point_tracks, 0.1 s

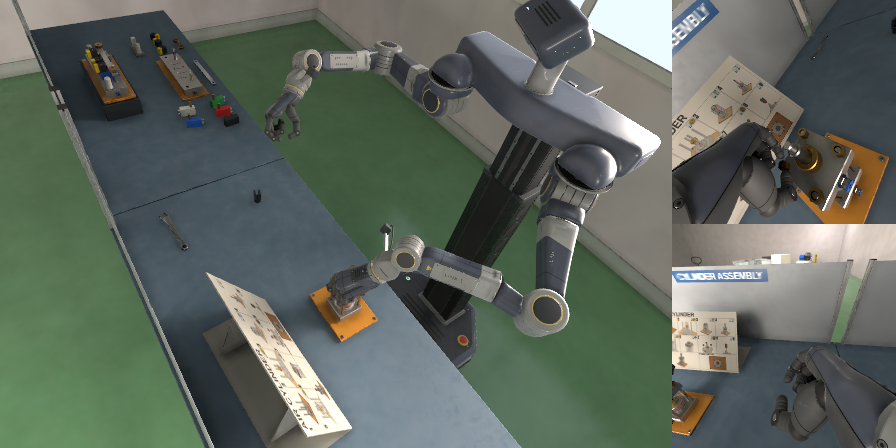R -145 -236 1248, 16 95 25, -90 25 -35, 9, tips 17 30 107, 18 64 108, 6 43 74, -10 40 66, -21 39 59. L 27 186 1137, -11 64 76, 99 1 14, 9, tips 17 -30 106, 17 -64 108, 6 -44 74, -10 -40 66, -21 -39 60. Base. Camera 1122, 11 -64 -76
0: (275.9, 97.8, 1.218)
1: (289.0, 139.8, 1.253)
2: (279.4, 141.7, 1.243)
3: (0.017, 0.030, 0.107)
4: (0.018, 0.064, 0.108)
5: (0.006, 0.043, 0.074)
6: (-0.010, 0.040, 0.066)
7: (-0.021, 0.039, 0.059)
10: (351.8, 268.5, 1.045)
11: (350.8, 294.1, 1.139)
12: (339.7, 294.3, 1.135)
13: (0.017, -0.030, 0.106)
14: (0.017, -0.064, 0.108)
15: (0.006, -0.044, 0.074)
16: (-0.010, -0.040, 0.066)
17: (-0.021, -0.039, 0.060)
base: (0.000, 0.000, 0.000)

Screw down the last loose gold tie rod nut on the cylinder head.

3: (0.016, 0.030, 0.107)
4: (0.017, 0.064, 0.107)
5: (0.006, 0.043, 0.073)
6: (-0.010, 0.040, 0.065)
10: (351.7, 268.6, 1.045)
11: (349.3, 294.3, 1.138)
12: (341.2, 294.4, 1.135)
13: (0.017, -0.035, 0.106)
14: (0.018, -0.058, 0.108)
16: (-0.010, -0.040, 0.065)
17: (-0.021, -0.039, 0.059)
base: (0.000, 0.000, 0.001)
